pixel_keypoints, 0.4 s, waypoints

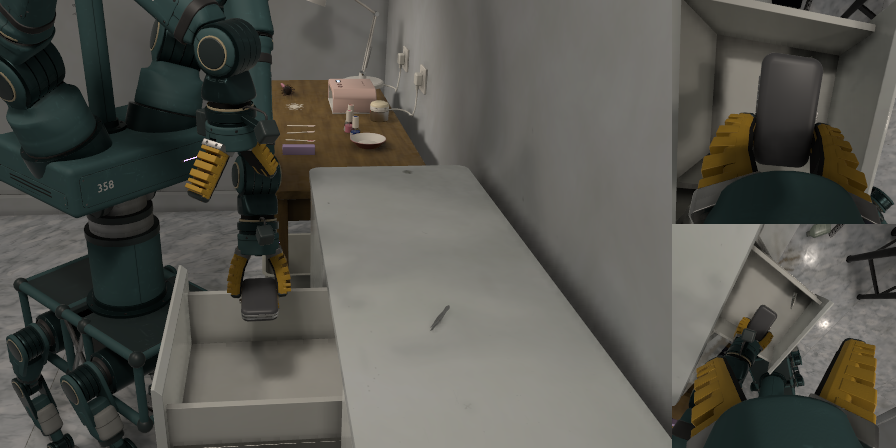R -145 -53 1003, -2 91 42, -64 32 -70, 87. L -131 112 1199, 1 100 10, -100 2 -8, 56. Camera 1363, 2 -91 -42

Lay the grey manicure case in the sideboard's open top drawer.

R394321500 L423599549407698549443696548
